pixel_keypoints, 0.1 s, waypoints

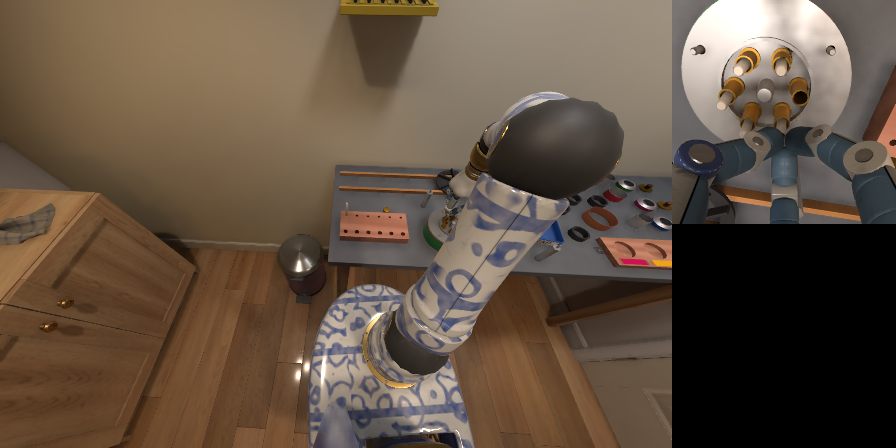R 360 -45 697, 1 56 83, -93 -29 20, 2, tips 0 -9 147, 8 5 147, -8 5 146. Base. Camera 671, 0 -56 -83

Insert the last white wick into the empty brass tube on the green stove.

R610425481601470482588465487t500491500i507504500m493504500 B500500500
